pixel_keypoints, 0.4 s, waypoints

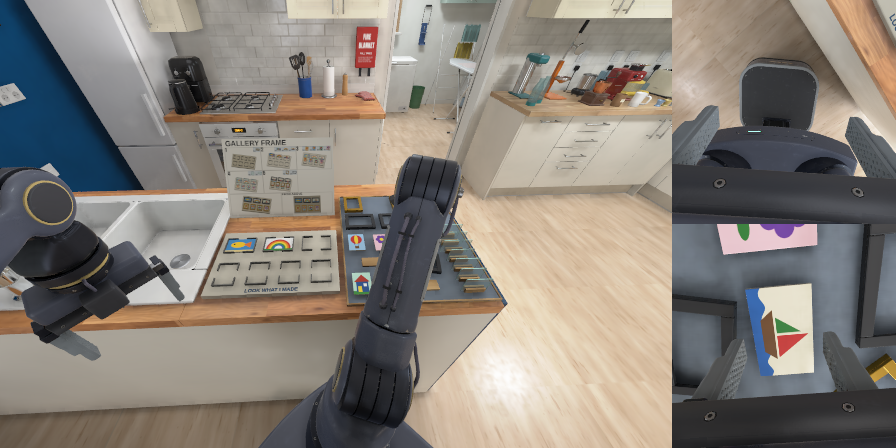R 267 33 842, 0 74 67, -3 -67 74, 66. L -309 148 378, 0 74 67, 64 -51 57, 110. Base. Head -50 42. Camera 645, 0 -74 -67

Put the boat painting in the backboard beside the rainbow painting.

R582481521578534520571508518 L249570499344599500251691500 B500500500 E500500
